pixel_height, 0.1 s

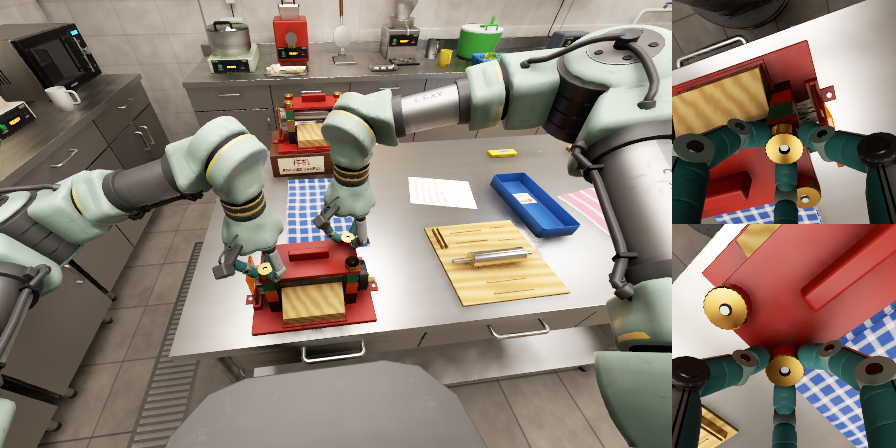R 26 414 377, 0 100 0, -45 0 89, 24, tips 0 -21 146, 19 9 146, -16 10 146. L -133 414 297, 0 100 0, -95 0 -32, 24, tips 0 20 146, 17 -10 146, -19 -9 146. Base. Head -7 45. Camera 571, 0 71 71, 100 0 0

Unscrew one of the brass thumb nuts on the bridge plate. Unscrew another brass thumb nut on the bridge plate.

R347234161501556500503t500498500i501502500m498501500 L264267161500557500503t500502500i502499500m499498500 B500500500
